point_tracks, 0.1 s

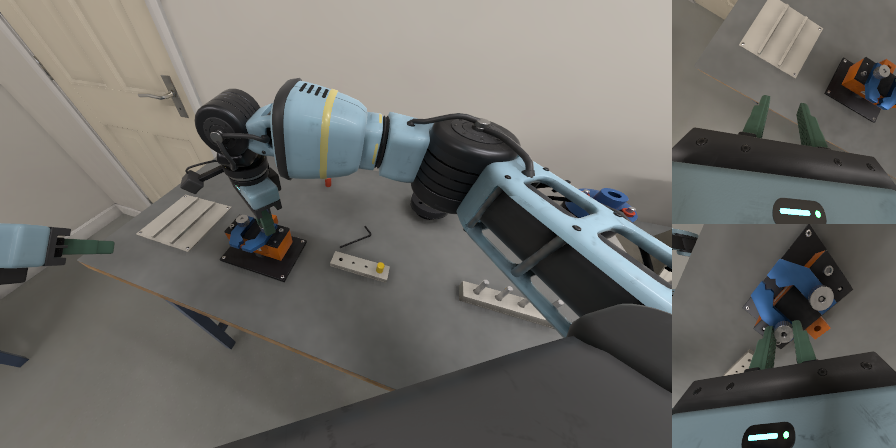R -146 1 465, -1 68 73, -61 -58 54, 24. L -395 37 358, 1 12 99, 100 2 -1, 38. Base. Head -14 47. Camera 447, 0 -68 -73
0: (248.6, 174.8, 0.377)
1: (269.4, 229.7, 0.453)
2: (260.0, 217.4, 0.476)
10: (-36.1, 243.6, 0.239)
11: (105.9, 246.4, 0.358)
12: (69.9, 245.6, 0.358)
base: (0.000, 0.000, 0.000)
head: (-0.240, 0.820)

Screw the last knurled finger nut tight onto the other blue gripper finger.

0: (249.2, 174.8, 0.378)
1: (264.7, 227.0, 0.459)
2: (264.9, 220.1, 0.472)
10: (-36.3, 243.5, 0.239)
11: (105.8, 246.3, 0.358)
12: (69.7, 245.5, 0.358)
head: (-0.239, 0.819)
